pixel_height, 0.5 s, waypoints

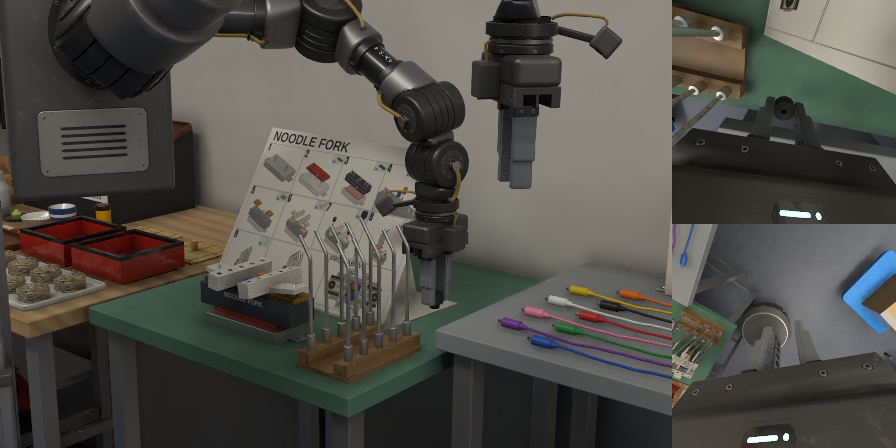R 181 198 1007, -1 100 0, 16 0 -99, 28. L 152 482 1482, 1 100 -1, 65 0 76, 25. Base. Camera 549, 0 24 97, 100 0 0

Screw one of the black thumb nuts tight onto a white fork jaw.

R513172351 L418234160500500501490 B500500500
